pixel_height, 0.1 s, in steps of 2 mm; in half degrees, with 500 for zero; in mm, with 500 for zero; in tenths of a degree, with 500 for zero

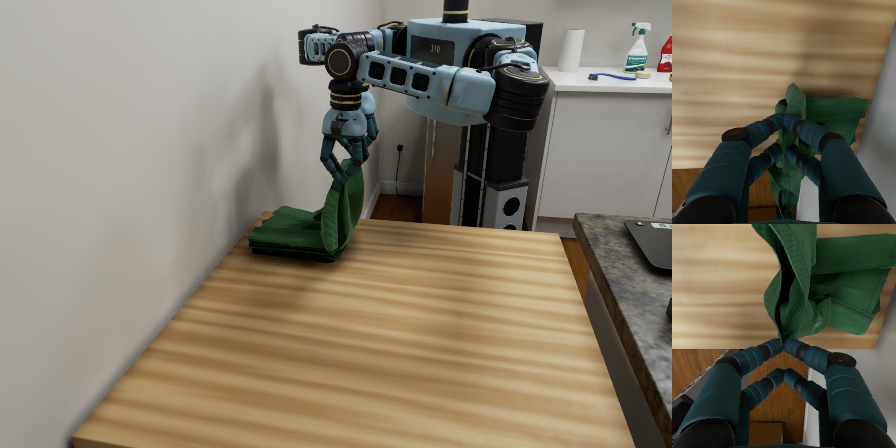R 42 355 1156, 2 100 -1, -98 2 22, 0, tips 18 -7 128, 19 7 128, -19 5 127, -19 -5 128. L 8 355 993, -5 100 0, -97 -5 22, 0, tips 18 5 131, 19 -5 132, -19 -8 130, -19 8 130. Base. Camera 1425, -1 43 90, 100 2 0

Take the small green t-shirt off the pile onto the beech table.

R374154529499500498500t500513494i500480488m500482489r500519489 L362180529500500498500t500479488i500531479m500525485r500474485 B500500500
